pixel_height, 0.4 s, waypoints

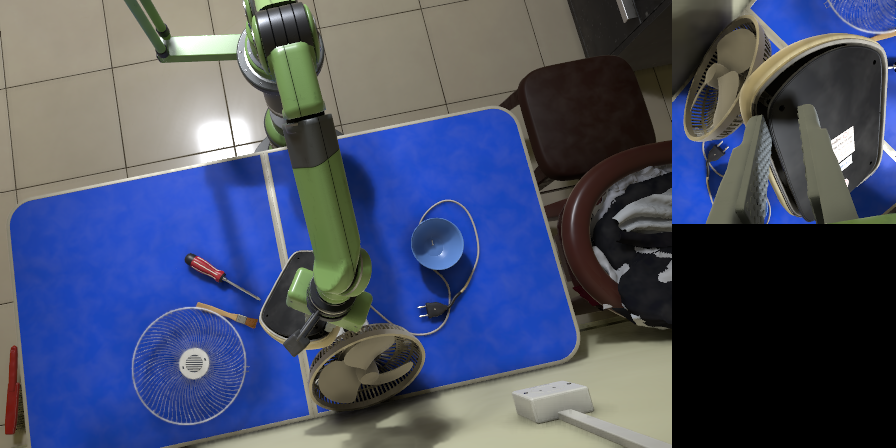R -26 865 7, -14 96 -26, -93 -4 36, 22. Camera 1193, 0 98 19, 100 0 0

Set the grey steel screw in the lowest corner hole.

R322320338499499497500
